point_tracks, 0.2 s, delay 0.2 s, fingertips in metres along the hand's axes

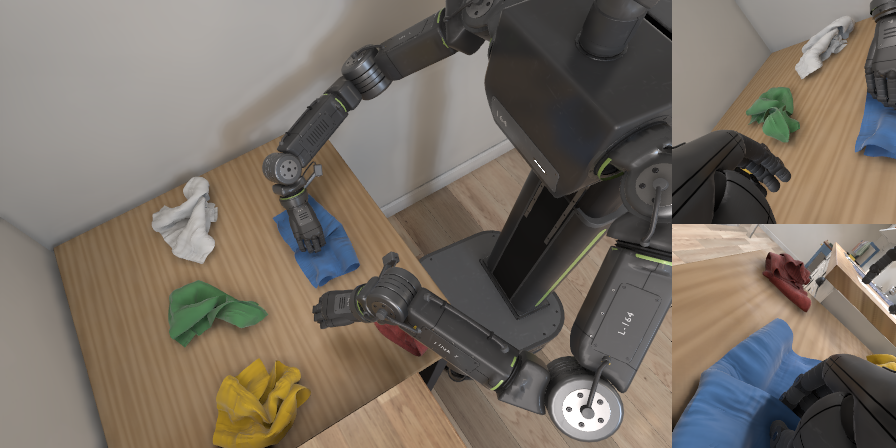R -48 37 1098, 10 50 86, 42 76 -49, 1, tips 14 40 99, 17 52 104, 3 55 104, -10 54 102, -23 55 92. L 12 167 893, 10 41 91, 99 4 -12, 50, tips 12 -8 105, 17 -71 106, 3 -70 105, -11 -71 102, -23 -73 92. Base. Camera 1802, -9 -48 -87
0: (307.6, 212.1, 0.995)
1: (313.3, 235.0, 1.103)
2: (316.9, 241.9, 1.093)
3 thumb: (0.014, 0.040, 0.099)
4 index: (0.017, 0.052, 0.104)
5 middle: (0.003, 0.055, 0.104)
6 ring: (-0.010, 0.054, 0.102)
7 little: (-0.023, 0.055, 0.092)
10: (335.6, 292.6, 0.784)
11: (359.3, 310.4, 0.888)
12: (323.7, 307.9, 0.897)
13 thumb: (0.012, -0.008, 0.105)
14 index: (0.017, -0.071, 0.106)
15 middle: (0.003, -0.070, 0.105)
16 ring: (-0.011, -0.071, 0.102)
17 little: (-0.023, -0.073, 0.092)
base: (0.000, 0.000, 0.000)

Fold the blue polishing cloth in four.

0: (307.7, 212.3, 0.997)
1: (313.0, 234.2, 1.107)
2: (317.4, 242.7, 1.094)
3 thumb: (0.014, 0.036, 0.102)
5 middle: (0.003, 0.054, 0.105)
6 ring: (-0.010, 0.052, 0.102)
7 little: (-0.023, 0.053, 0.092)
10: (335.4, 292.6, 0.784)
11: (359.1, 310.4, 0.889)
12: (323.6, 307.9, 0.897)
13 thumb: (0.012, -0.009, 0.105)
